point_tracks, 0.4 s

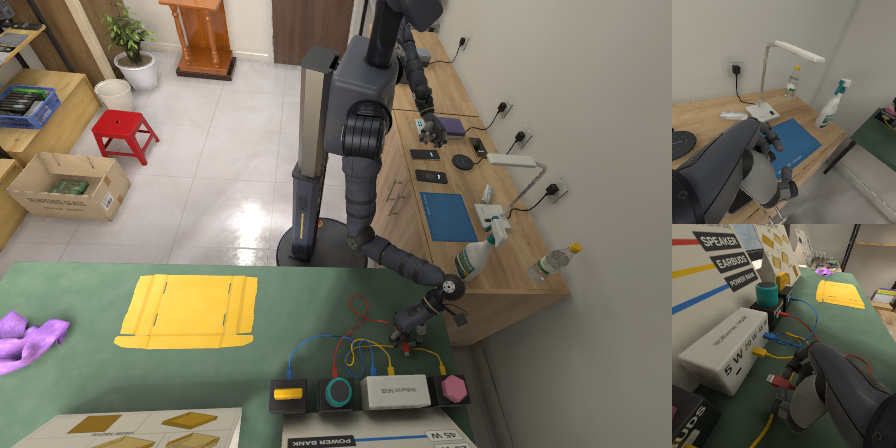R 196 355 863, -9 92 37, -99 -4 -14, 5, tips 19 33 107, 19 59 108, 6 45 62, -10 44 55, -22 42 50. L 379 -312 1216, -34 94 7, -93 -35 10, 13, tips 18 -27 106, 17 -67 108, 6 -44 74, -10 -40 66, -21 -39 60. Base. Camera 917, 13 -57 -81
0: (410.6, 312.3, 0.819)
1: (407.2, 346.1, 0.865)
2: (399.1, 346.3, 0.862)
3: (0.019, 0.033, 0.107)
4: (0.019, 0.059, 0.108)
5: (0.006, 0.045, 0.062)
6: (-0.010, 0.044, 0.055)
7: (-0.022, 0.042, 0.050)
10: (439.4, 117.6, 1.207)
11: (424.6, 144.7, 1.218)
12: (432.5, 147.4, 1.215)
13: (0.018, -0.027, 0.106)
14: (0.017, -0.067, 0.108)
15: (0.006, -0.044, 0.074)
16: (-0.010, -0.040, 0.066)
17: (-0.021, -0.039, 0.060)
base: (0.000, 0.000, 0.000)

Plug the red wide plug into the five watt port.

0: (413.1, 326.7, 0.798)
1: (407.5, 357.4, 0.854)
2: (400.8, 357.5, 0.851)
3: (0.020, 0.046, 0.100)
4: (0.021, 0.045, 0.099)
6: (-0.010, 0.043, 0.055)
10: (439.5, 117.6, 1.207)
11: (424.6, 144.8, 1.218)
12: (432.5, 147.4, 1.214)
13: (0.017, -0.027, 0.106)
14: (0.017, -0.067, 0.107)
15: (0.006, -0.044, 0.075)
16: (-0.010, -0.041, 0.065)
17: (-0.021, -0.039, 0.059)
